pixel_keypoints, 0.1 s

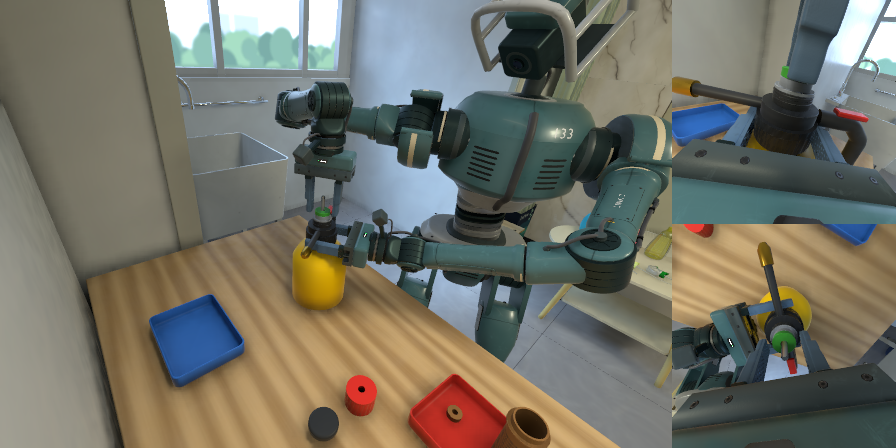R -27 -34 654, -8 87 49, -97 -18 17, 44. L -44 24 692, -97 -19 17, 24 -47 85, 67. Base. Camera 534, 7 -87 -50

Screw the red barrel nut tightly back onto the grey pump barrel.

R491355459504451461470442464 L533531500484502494474528506
